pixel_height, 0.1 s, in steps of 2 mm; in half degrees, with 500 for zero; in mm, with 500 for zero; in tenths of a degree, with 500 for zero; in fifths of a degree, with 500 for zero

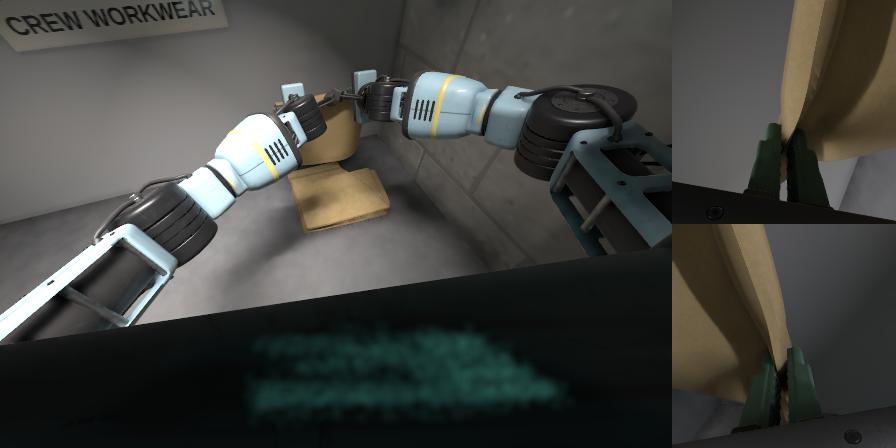R 41 335 689, -30 35 89, -10 -94 33, 8. L -124 338 633, -30 35 89, 10 94 -33, 7. Base. Head -9 54. Camera 1421, 0 81 58, 100 0 0

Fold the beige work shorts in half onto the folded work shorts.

R350093543500500500497 L289105542500500500497 B500500500 E500500
